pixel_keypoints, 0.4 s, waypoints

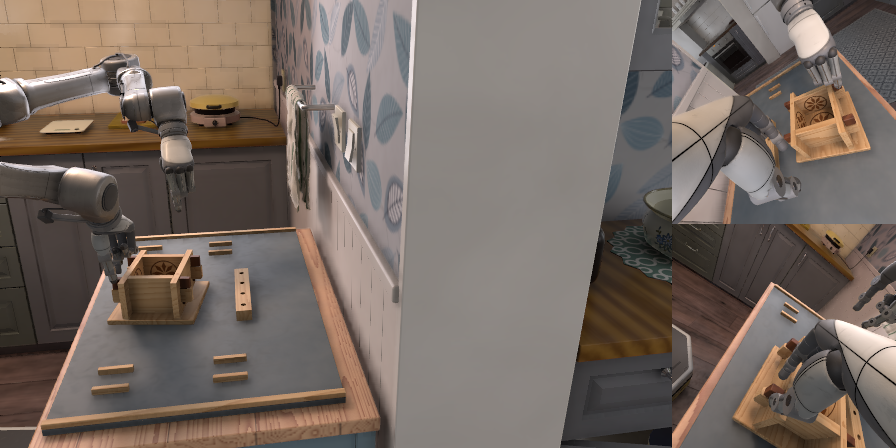R -447 96 1196, 0 93 37, -6 -37 93, 11, tips 15 32 134, 17 70 135, 7 47 80, -11 43 71. L -367 -51 1356, 0 93 37, -37 -34 86, 24, tips 14 -23 134, 16 -78 136, 7 -47 80, -11 -43 71. Base. Camera 1467, 0 -93 -37

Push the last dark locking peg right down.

R272477496277566494282554498t500500500i500500499m500500500r500500500 L335389500339460502342470497t500500501i500500500m500500500r500500500 B500500500
